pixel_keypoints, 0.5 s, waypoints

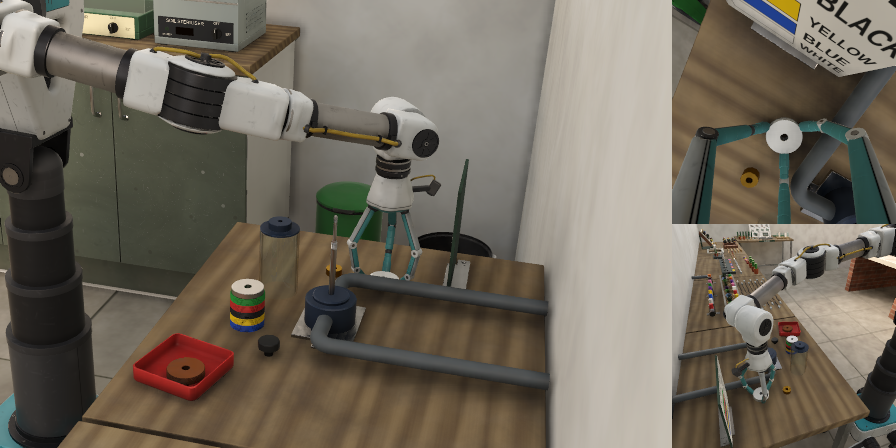R 85 97 1549, -5 91 42, -20 40 -90, 49, tips 0 -30 199, 27 16 199, -26 15 199. Base. Camera 739, 5 -91 -41

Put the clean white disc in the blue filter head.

R552464491550547487545565495t500516496i478486493m523486492 B500500500
